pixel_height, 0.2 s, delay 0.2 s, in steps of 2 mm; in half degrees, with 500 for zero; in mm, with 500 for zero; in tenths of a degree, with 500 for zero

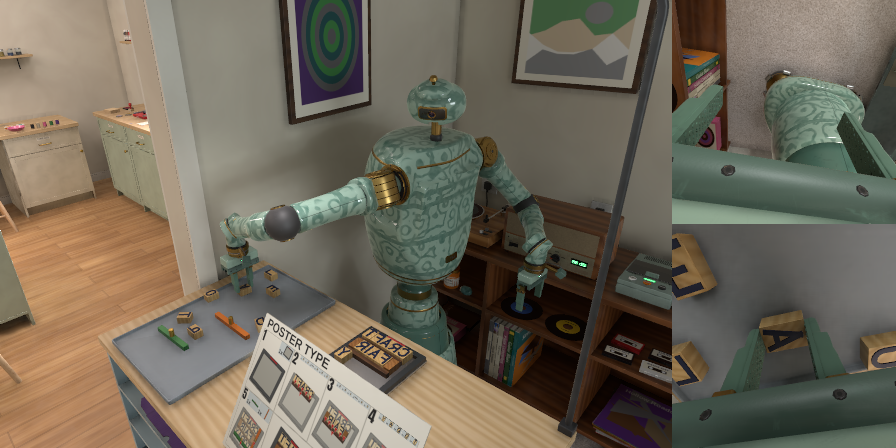R -332 819 1305, 1 100 0, -76 1 -65, 39. L 621 949 1358, 0 100 0, -76 0 -65, 110. Base. Camera 1711, -2 42 91, 100 4 0

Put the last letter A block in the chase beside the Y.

R242279457500499500491 L528299381 B500500500
